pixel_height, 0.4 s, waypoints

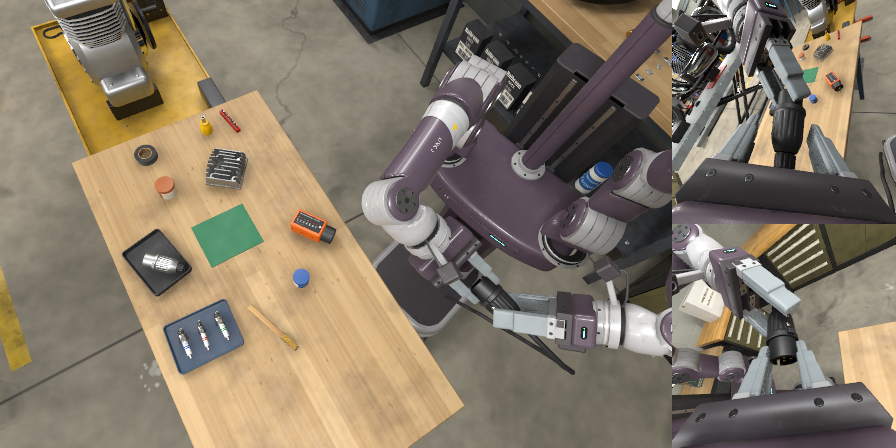R 290 643 190, 75 55 -36, -64 47 -61, 35. L 326 643 151, -85 48 23, 52 67 53, 68. Base. Camera 1060, 8 91 41, 100 -9 0

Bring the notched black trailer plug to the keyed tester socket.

R479283419480500520465 L509313420518498480500 B500500500
